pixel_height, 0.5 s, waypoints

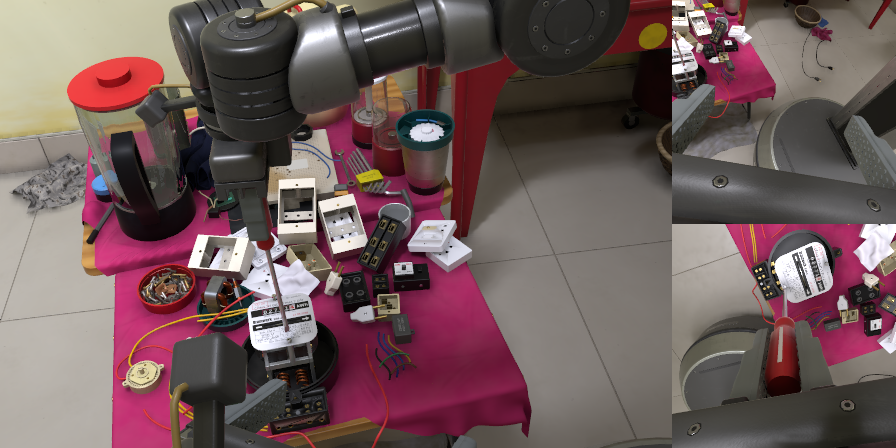R -124 508 593, 0 100 0, -2 0 100, 20. L -18 379 250, 39 49 78, 91 -5 -42, 110. Camera 808, -6 66 75, 100 9 0

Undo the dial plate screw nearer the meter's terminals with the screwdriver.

R259224291500506500480 L359430428
